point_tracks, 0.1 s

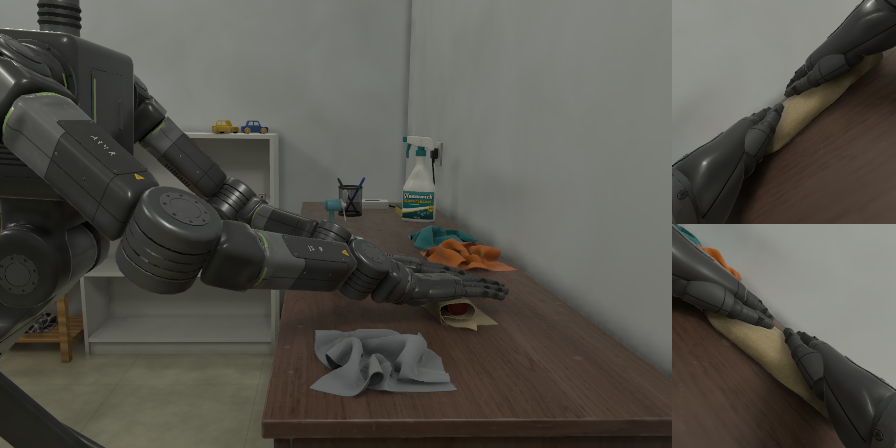R 198 175 920, 42 84 34, 82 -52 26, 29, tips 55 104 74, 27 143 97, 4 153 102, -18 145 98, -40 123 85. L 166 164 1037, 46 89 5, -88 44 17, 29, tips 55 -105 73, 27 -144 97, 4 -153 102, -17 -145 97, -40 -123 85. Base. Camera 1108, 1 -98 -18
0: (426.0, 269.1, 0.879)
1: (440.6, 334.7, 0.914)
2: (462.9, 318.3, 0.926)
3: (0.055, 0.104, 0.074)
4: (0.027, 0.143, 0.097)
5: (0.004, 0.153, 0.102)
6: (-0.018, 0.145, 0.098)
7: (-0.040, 0.123, 0.085)
10: (393.5, 253.3, 1.031)
11: (410.2, 314.2, 1.042)
12: (433.5, 303.5, 1.033)
13: (0.055, -0.105, 0.073)
14: (0.027, -0.144, 0.097)
15: (0.004, -0.153, 0.102)
16: (-0.017, -0.145, 0.097)
17: (-0.040, -0.123, 0.085)
base: (0.000, 0.000, 0.000)

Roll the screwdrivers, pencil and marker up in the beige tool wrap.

0: (426.2, 270.4, 0.879)
1: (440.8, 336.0, 0.913)
2: (463.1, 319.6, 0.926)
3: (0.056, 0.104, 0.074)
4: (0.027, 0.144, 0.097)
10: (393.5, 255.9, 1.031)
11: (409.8, 316.8, 1.043)
12: (433.4, 306.0, 1.034)
13: (0.056, -0.104, 0.074)
